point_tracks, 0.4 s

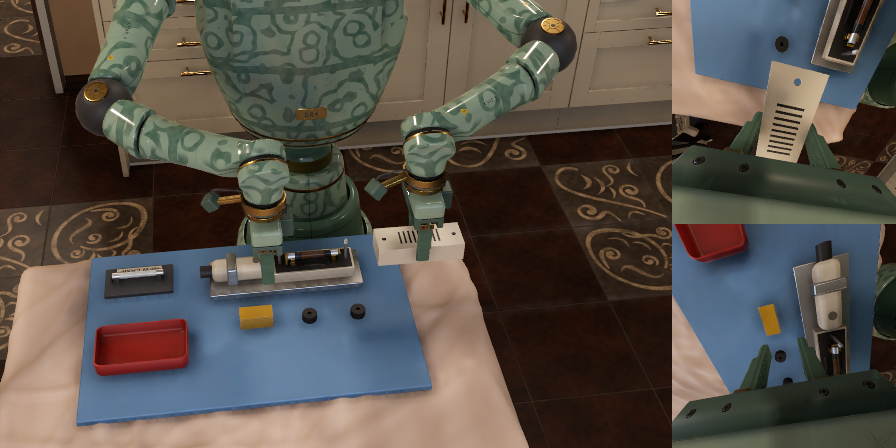R -115 72 1554, -1 77 64, -13 -63 76, 38. L 138 28 1562, -1 76 65, -13 -65 75, 56. Base. Camera 1949, 0 -76 -65
0: (263.1, 210.4, 1.477)
1: (267.3, 278.5, 1.532)
2: (264.7, 255.2, 1.576)
10: (422.8, 183.1, 1.484)
11: (413.4, 224.9, 1.591)
12: (422.3, 254.8, 1.534)
base: (0.000, 0.000, 0.000)

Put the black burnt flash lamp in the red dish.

0: (300.7, 181.4, 1.530)
1: (303.1, 246.2, 1.589)
2: (300.1, 227.9, 1.626)
10: (422.9, 182.9, 1.484)
11: (413.7, 225.7, 1.589)
12: (422.1, 253.7, 1.536)
